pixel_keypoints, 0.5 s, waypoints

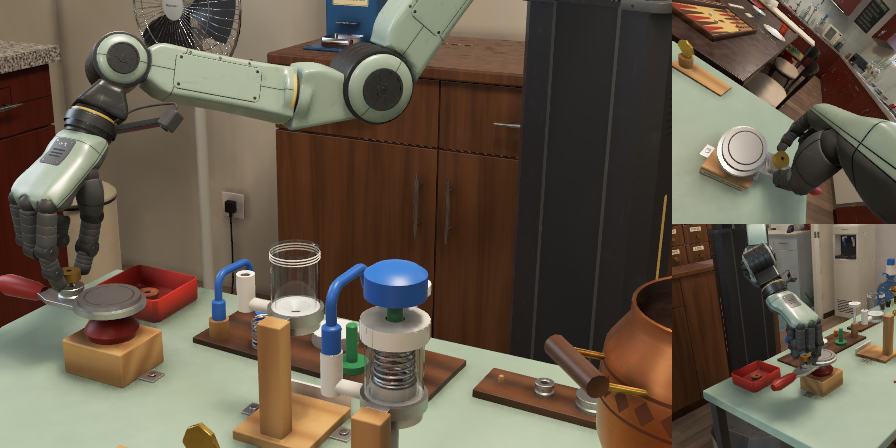R -324 54 1209, 0 95 32, -55 27 -79, 15, tips 14 32 149, 27 80 151, 9 52 85, -14 49 76. Camera 563, 0 -95 -33

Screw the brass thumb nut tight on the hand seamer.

R225423500240561495228569505t498521498i505479496m500500500r500499500
